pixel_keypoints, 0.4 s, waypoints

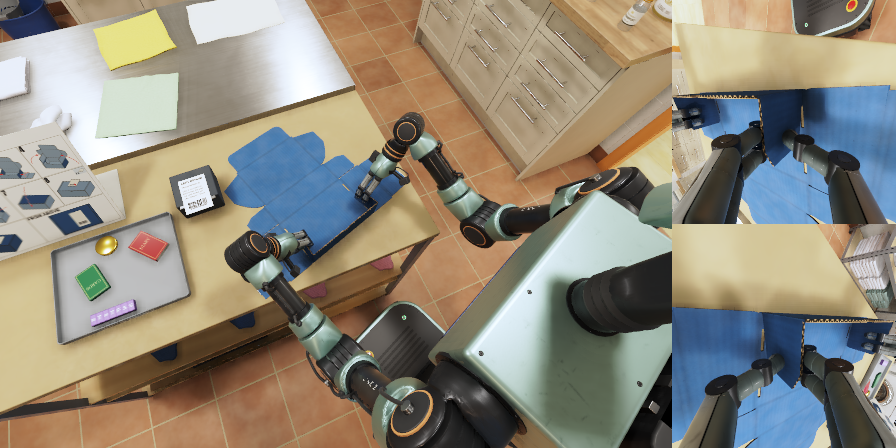R 83 -84 965, -43 67 60, -49 39 -78, 0, tips 0 -8 143, 12 7 147, -12 7 146. L -92 59 900, 40 0 92, -73 61 31, 0, tips 0 6 143, 12 -9 147, -12 -8 147. Base. Camera 1780, 2 -41 -91

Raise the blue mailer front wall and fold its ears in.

R553406502534452504529454499t500497501i500503500m500503500 L438539492461540494466527493t500503500i500496500m500497500 B500500500
